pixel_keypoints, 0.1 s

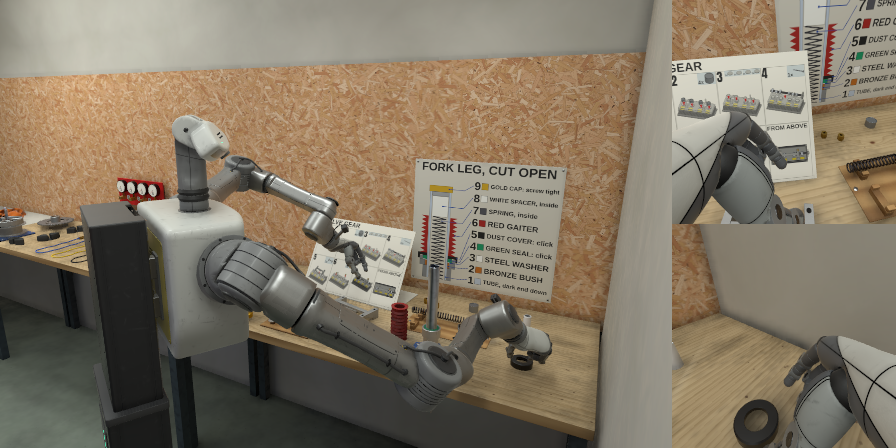R 528 359 1312, 8 66 75, 99 4 -14, 48, tips 11 7 134, 16 95 135, 7 47 80, -11 44 71. L 87 160 1614, 46 89 3, -39 23 -89, 31, tips 13 -18 134, 17 -83 135, 6 -47 80, -11 -44 71. Base. Camera 741, 0 -97 -26

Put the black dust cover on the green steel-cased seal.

R696663519672693518700696518t499501500i500500500m500500500r500500500 L508522500522572500527565500t500500500m500500500r500500499 B500500500
